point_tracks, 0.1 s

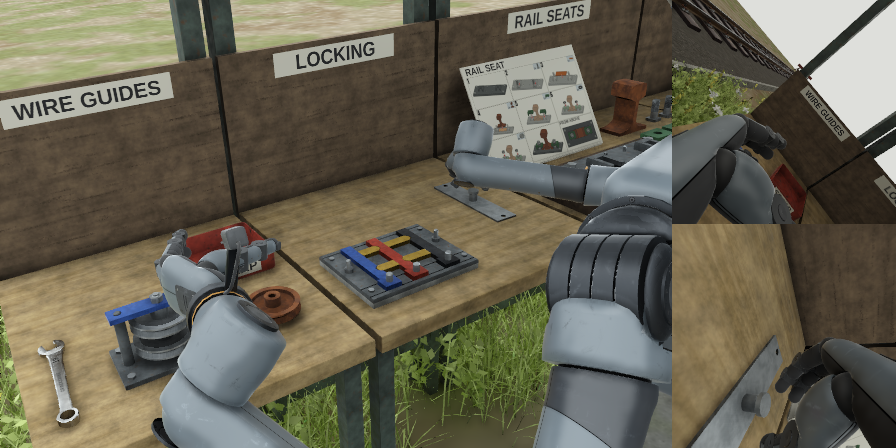R 331 -100 1526, 58 51 64, -53 -36 77, 44, tips 17 17 123, 26 77 125, 6 77 124, -13 40 66. L -133 27 761, 29 -34 89, 95 -1 -31, 96, tips 17 13 122, 29 -106 124, 6 -107 125, -18 -107 121. Base. Camera 663, -6 -89 -44
0: (450.4, 151.9, 1.450)
1: (483.3, 185.1, 1.502)
2: (464.6, 177.0, 1.551)
3: (0.017, 0.017, 0.123)
4: (0.026, 0.077, 0.125)
5: (0.006, 0.077, 0.124)
6: (-0.013, 0.040, 0.066)
10: (170.5, 289.9, 0.654)
11: (267.8, 245.9, 0.743)
12: (180.4, 245.7, 0.779)
13: (0.017, 0.013, 0.122)
14: (0.029, -0.106, 0.124)
15: (0.006, -0.107, 0.125)
16: (-0.018, -0.107, 0.121)
base: (0.000, 0.000, 0.000)

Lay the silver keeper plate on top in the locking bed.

0: (448.0, 155.2, 1.458)
1: (479.6, 187.4, 1.513)
2: (463.3, 180.6, 1.555)
3: (0.018, 0.025, 0.122)
4: (0.026, 0.073, 0.124)
5: (0.006, 0.074, 0.123)
10: (170.3, 290.0, 0.654)
11: (267.6, 245.9, 0.743)
12: (180.3, 245.7, 0.779)
